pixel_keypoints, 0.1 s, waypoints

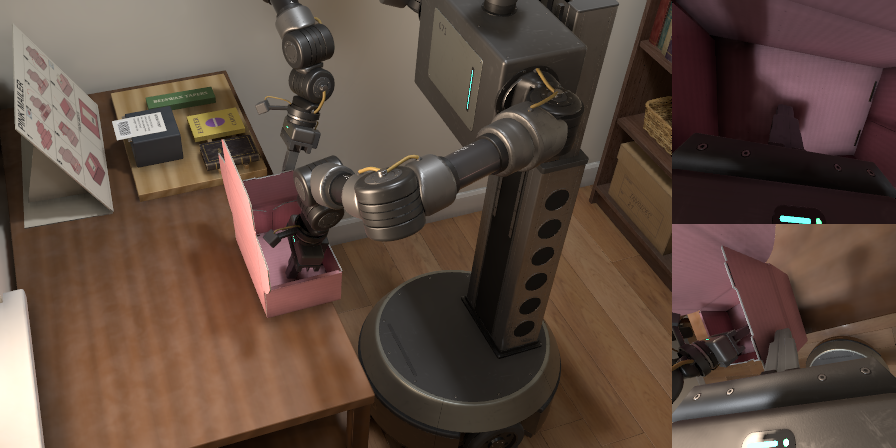R -106 -98 1829, -27 92 29, -22 -35 91, 0. L -91 99 1788, -30 64 71, -24 -77 60, 0. Base. Camera 2096, 2 -73 -69

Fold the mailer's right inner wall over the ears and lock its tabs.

R449353497439440487433428505 L472522503456571504458582504 B500500500
